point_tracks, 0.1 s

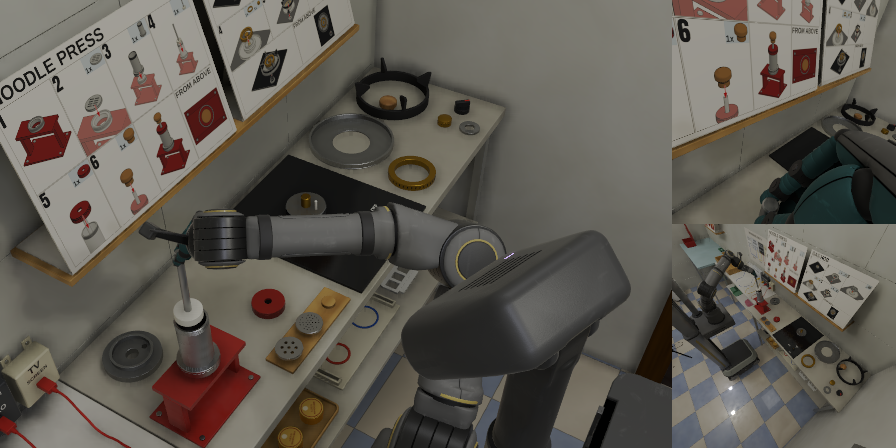R -224 44 1144, -52 55 66, 21 -67 71, 5, tips 13 27 105, 19 46 107, 4 45 105. Base. Camera 1186, 0 -73 -69
0: (215.2, 206.8, 1.065)
1: (178.0, 259.0, 1.135)
2: (184.1, 246.8, 1.153)
3: (0.013, 0.027, 0.105)
4: (0.019, 0.046, 0.107)
5: (0.004, 0.045, 0.105)
base: (0.000, 0.000, 0.000)

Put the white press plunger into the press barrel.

0: (216.6, 209.4, 1.069)
1: (180.1, 259.9, 1.141)
2: (184.8, 250.3, 1.155)
3: (0.016, 0.035, 0.103)
4: (0.018, 0.039, 0.105)
